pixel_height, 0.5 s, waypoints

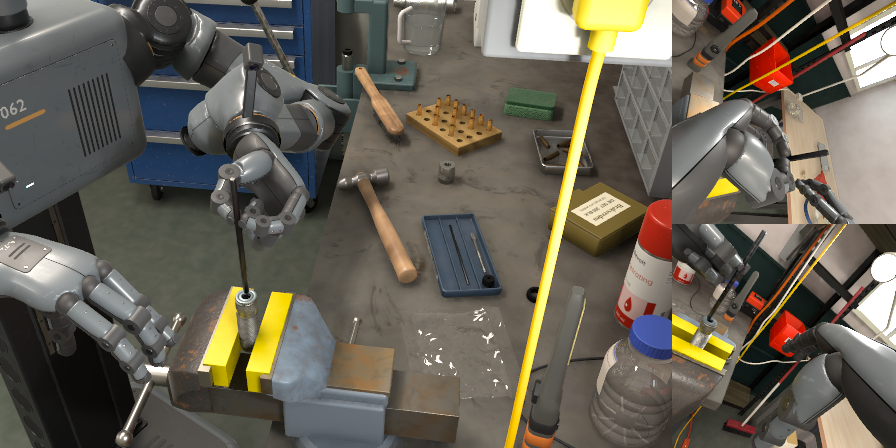R -211 483 457, 32 94 -11, 89 -34 -32, 96, tips 17 -13 122, 29 106 123, 6 107 125, -18 107 121. L -99 422 554, -43 0 -90, -83 -41 39, 0, tips 17 -37 108, 24 -51 110, 6 -44 68, -13 -42 60. Camera 728, 0 60 80, 100 0 0

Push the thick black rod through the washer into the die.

R109343245 L236225308497500500501t501497499i499505496m500500500r500500499
